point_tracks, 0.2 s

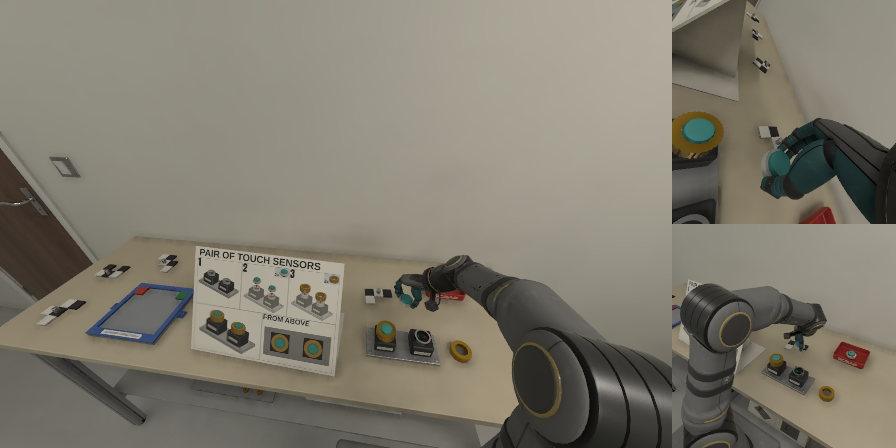R 206 221 659, 0 83 55, -58 -45 68, 34, tips 13 15 105, 17 62 105, 3 61 105. Base. Camera 660, 0 -84 -55
0: (412.9, 268.7, 0.593)
1: (412.6, 304.6, 0.640)
2: (397.9, 292.1, 0.677)
3: (0.013, 0.015, 0.105)
4: (0.017, 0.062, 0.105)
5: (0.003, 0.061, 0.105)
base: (0.000, 0.000, 0.000)

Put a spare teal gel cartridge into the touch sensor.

0: (413.1, 268.8, 0.592)
1: (410.7, 302.9, 0.645)
2: (400.0, 293.8, 0.671)
3: (0.014, 0.027, 0.102)
4: (0.017, 0.054, 0.104)
5: (0.003, 0.056, 0.104)
base: (-0.042, -0.023, -0.001)
